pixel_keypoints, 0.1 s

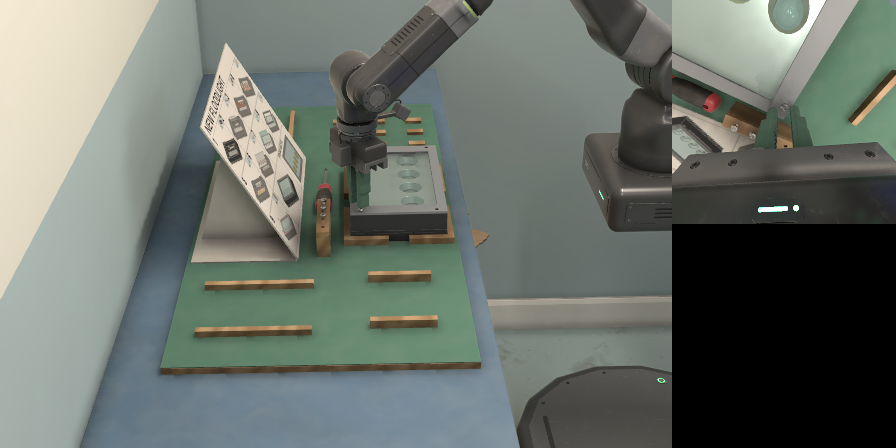R 40 -46 1793, 3 87 49, 55 39 -74, 15. Base. Camera 932, -3 -87 -49

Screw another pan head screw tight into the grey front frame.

R517364499511453498526462500
